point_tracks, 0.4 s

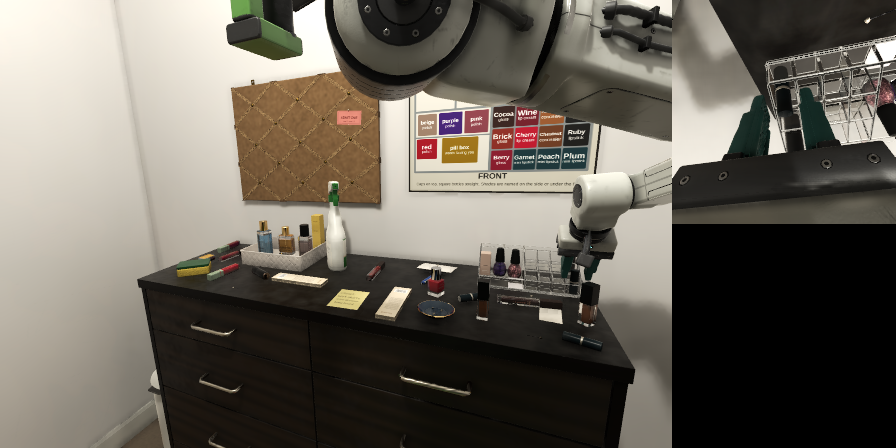R 549 109 775, 25 74 63, -90 -5 43, 34. Base. Camera 361, -5 -98 -22
0: (586.4, 232.9, 0.699)
1: (589.5, 271.9, 0.763)
2: (561.2, 269.2, 0.786)
base: (0.000, 0.000, 0.000)

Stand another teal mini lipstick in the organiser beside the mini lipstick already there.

0: (573.8, 202.0, 0.705)
1: (583.1, 250.1, 0.749)
2: (552.7, 247.0, 0.779)
